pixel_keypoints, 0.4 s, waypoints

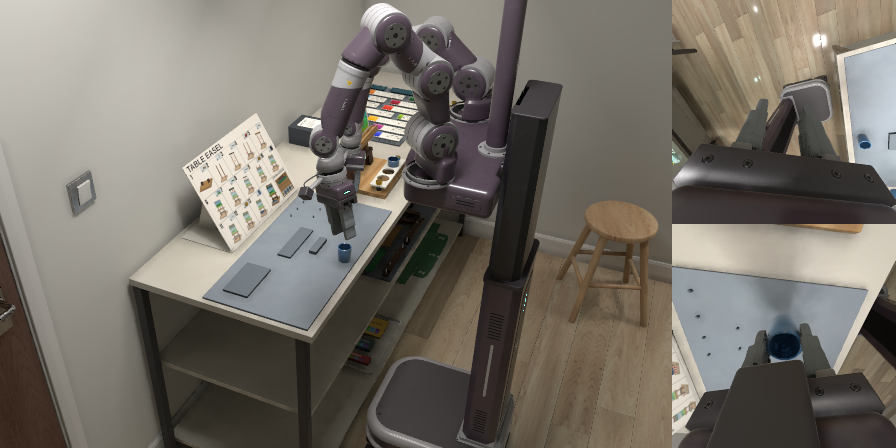R 43 -125 2359, -2 83 56, 99 9 -10, 40. L 18 16 1685, 19 90 38, -57 -21 79, 40. Base. Camera 2112, 0 -83 -56

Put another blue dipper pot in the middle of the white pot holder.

R548367532540411534553417527 L497438500499505500514513500 B500500500
